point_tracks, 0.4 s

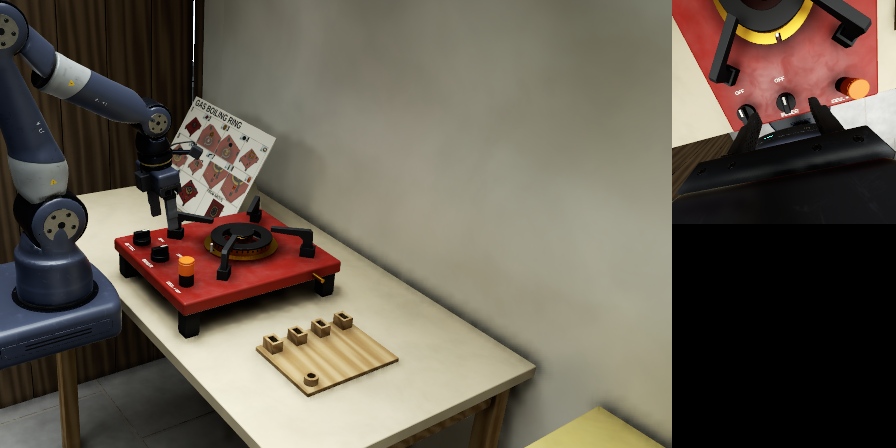R -366 -15 1614, 2 88 48, 61 37 -70, 70. Base. Camera 870, 9 -91 -41
0: (155.7, 164.5, 1.557)
1: (153.9, 208.5, 1.646)
2: (172.8, 223.9, 1.583)
base: (0.000, 0.000, 0.000)

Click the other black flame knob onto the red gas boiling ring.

0: (175.5, 135.8, 1.556)
1: (165.7, 182.9, 1.636)
2: (185.3, 197.4, 1.574)
